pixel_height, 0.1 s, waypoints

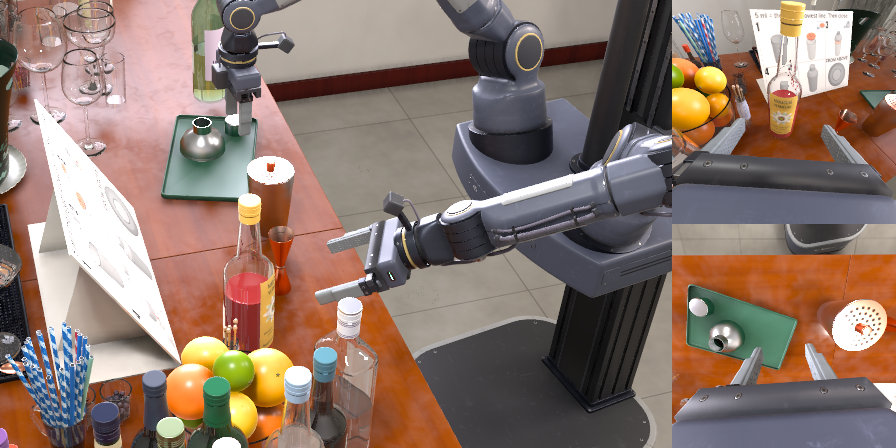R -116 1124 1722, 0 100 0, 40 0 -92, 60. L 54 1098 1278, -86 49 12, 14 0 99, 110. Base. Camera 1294, 3 62 78, 100 -6 0

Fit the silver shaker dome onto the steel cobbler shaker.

R229114157500507500500 L330269196499500500500 B500500500
